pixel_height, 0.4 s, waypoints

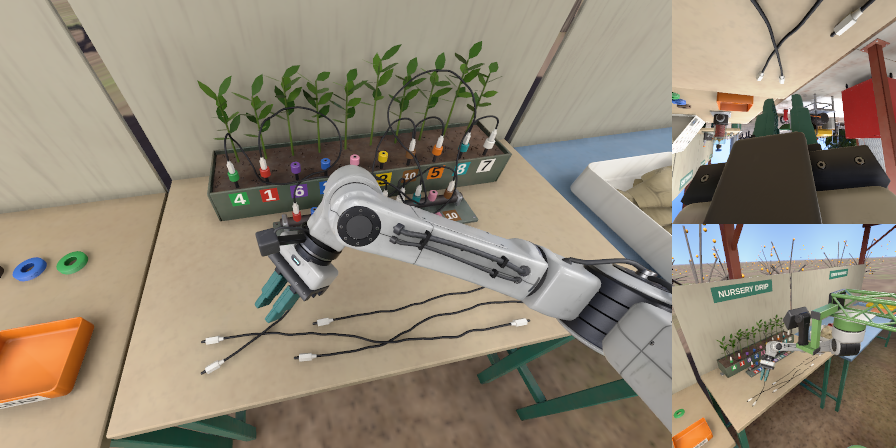R -105 433 190, -57 73 -38, 65 12 -75, 19. Base. Head -12 50. Camera 537, 0 77 64, 100 0 0

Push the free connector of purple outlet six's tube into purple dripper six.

R247332058475516511500 B500500500
